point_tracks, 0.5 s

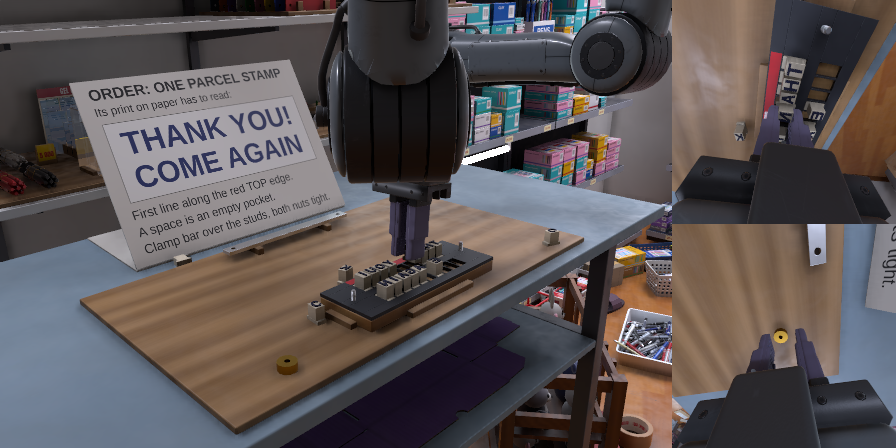R 99 -75 1068, 2 94 35, -68 -24 70, 28. L 97 32 835, -2 97 24, 68 19 -71, 15. Base. Camera 1177, -3 -94 -34
0: (393.3, 109.6, 1.026)
1: (403.3, 182.2, 1.051)
2: (382.5, 176.9, 1.085)
10: (411.3, 157.9, 0.806)
11: (417.0, 249.7, 0.823)
12: (397.0, 243.9, 0.847)
base: (0.000, 0.000, 0.000)

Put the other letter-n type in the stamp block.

0: (393.3, 109.7, 1.026)
1: (403.3, 182.3, 1.051)
2: (382.6, 176.9, 1.084)
10: (411.4, 163.3, 0.811)
11: (413.2, 252.8, 0.835)
12: (401.9, 249.4, 0.849)
